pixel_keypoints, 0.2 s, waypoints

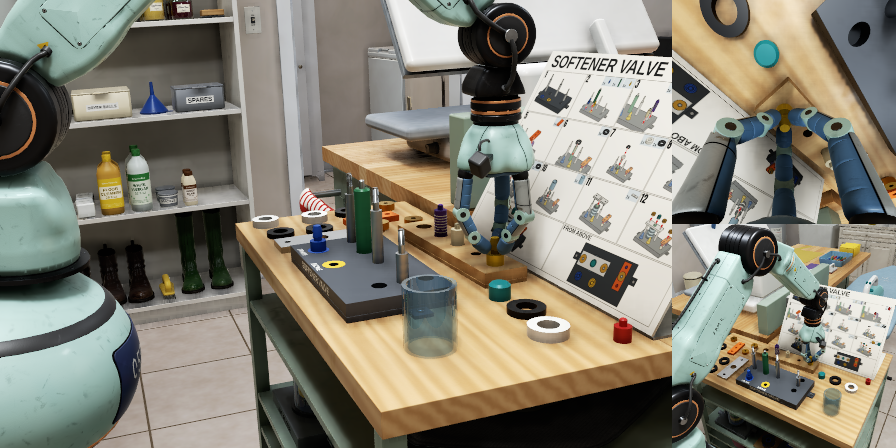R 201 21 975, 5 96 27, -61 -18 78, 9, tips 0 -12 147, 12 7 147, -10 6 147. Base. Camera 340, -5 -96 -26

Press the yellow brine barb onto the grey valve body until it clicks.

R658382500664526504652522496t500513493i484491489m516491490 B500500500
